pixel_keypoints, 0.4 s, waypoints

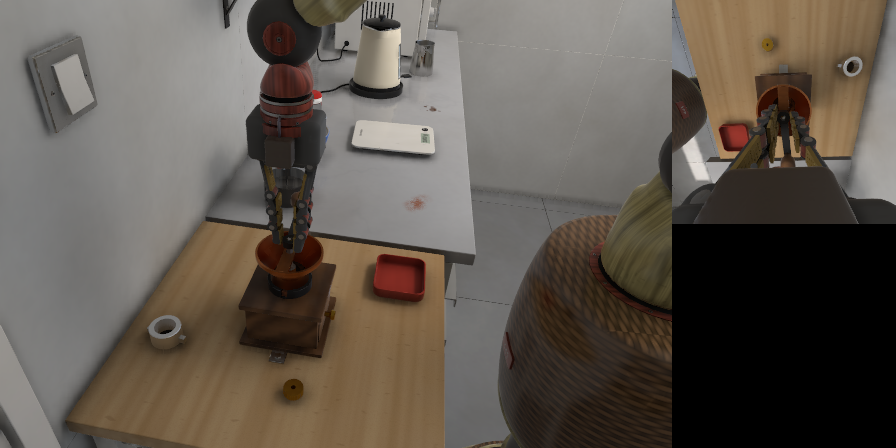R -67 10 715, -4 81 58, -99 -12 11, 19. Camera 608, 4 -81 -58

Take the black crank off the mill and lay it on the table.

R463387462475506467451502465
